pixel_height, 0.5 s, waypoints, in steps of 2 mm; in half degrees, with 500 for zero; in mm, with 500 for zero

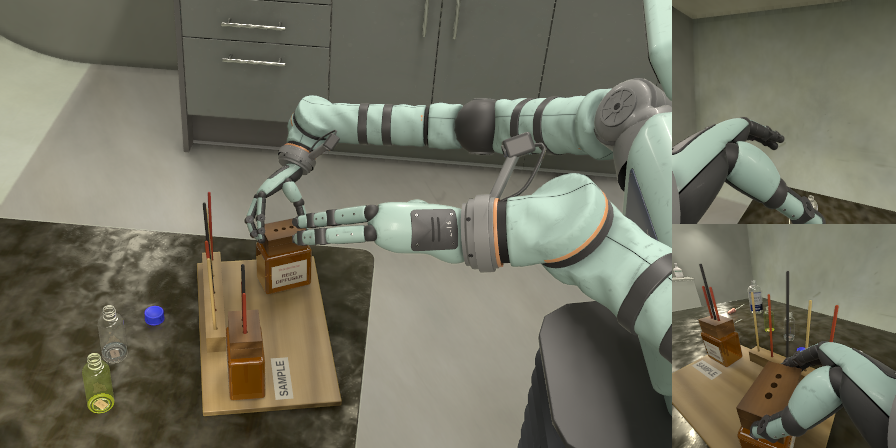R -54 981 1298, 24 72 -66, -94 0 -34, 62, tips 13 2 105, 20 78 107, 6 77 105. L 29 534 717, -59 54 60, 80 33 50, 81, tips 13 10 103, 18 -89 104, 3 -89 105. Camera 1843, 2 60 80, 100 -3 0

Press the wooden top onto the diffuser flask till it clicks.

R282230432500500500485t504543491i499483501m499477495 L347226655
